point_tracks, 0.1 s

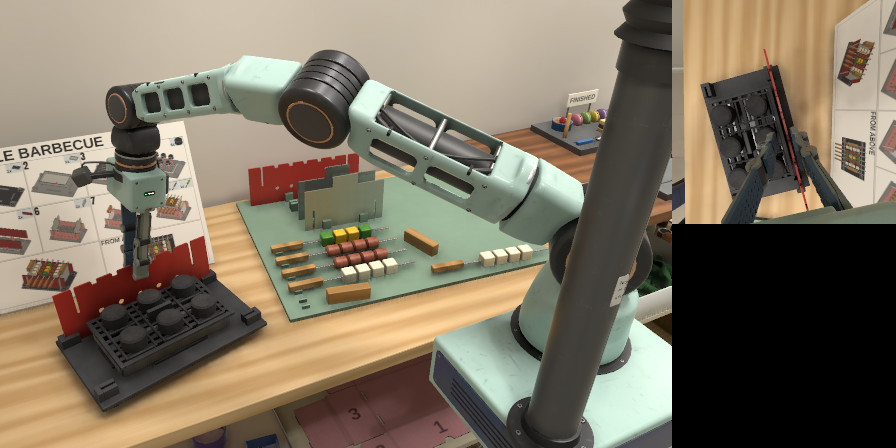R -348 67 1036, -15 89 44, -66 -42 62, 25. Base. Camera 1575, 1 -85 -53
0: (134.9, 199.0, 0.983)
1: (140.7, 267.5, 1.022)
2: (129.1, 255.6, 1.050)
base: (0.000, 0.000, 0.000)

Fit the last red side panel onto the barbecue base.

0: (134.2, 195.3, 0.980)
1: (140.1, 264.2, 1.018)
2: (128.4, 252.3, 1.046)
